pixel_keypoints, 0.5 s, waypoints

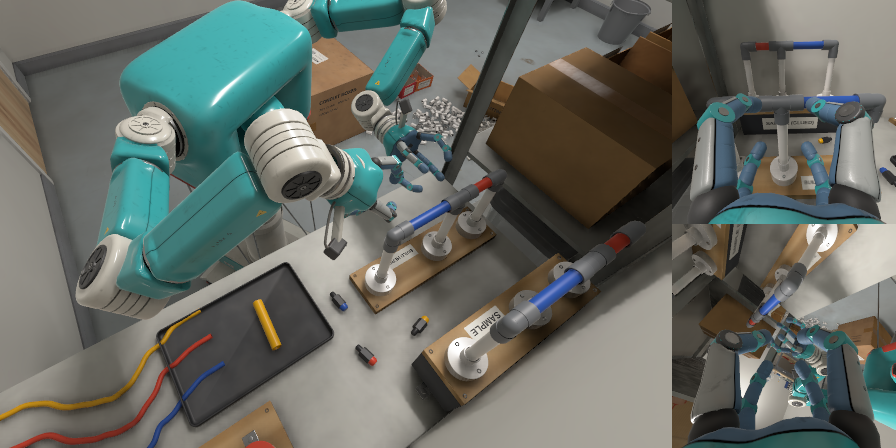R 64 -48 529, 52 8 85, -52 -76 39, 41, tips 0 -27 123, 28 0 123, 0 27 123, -27 0 123. L 189 -102 704, 53 71 -46, -59 -8 -80, 65, tips 0 40 123, 40 0 123, 0 -39 123, -39 0 123. Base. Camera 1580, 3 -56 -83

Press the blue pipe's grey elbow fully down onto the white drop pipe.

R500428503554473503530430503t500500500i500500500m500500500r500500500 L545351520570396526588409515t500499500i500500500m500501500r500500500 B500500500
